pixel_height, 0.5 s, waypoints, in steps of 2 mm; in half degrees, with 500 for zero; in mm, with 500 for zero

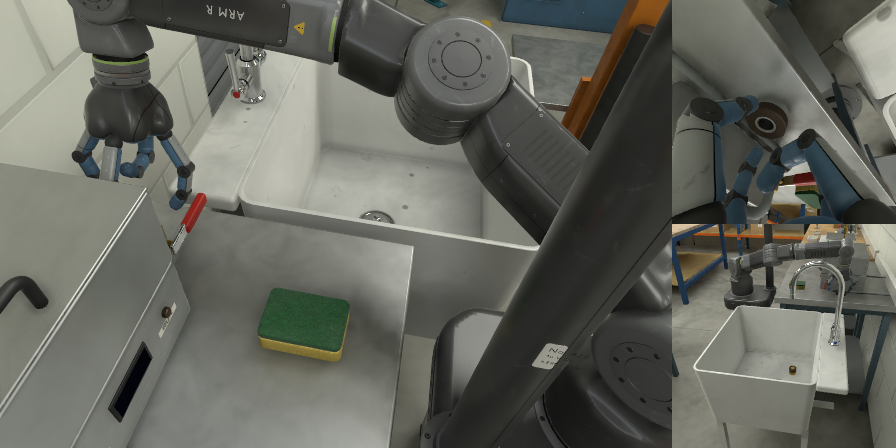R -249 461 459, -7 96 -28, 99 4 -12, 81, tips 0 -49 147, -21 0 95, 0 48 147, -51 0 147. Camera 1414, 2 75 67, 100 -2 0

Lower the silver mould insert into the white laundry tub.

R125223464498510497501t500500500i500500501m500499500r500500500
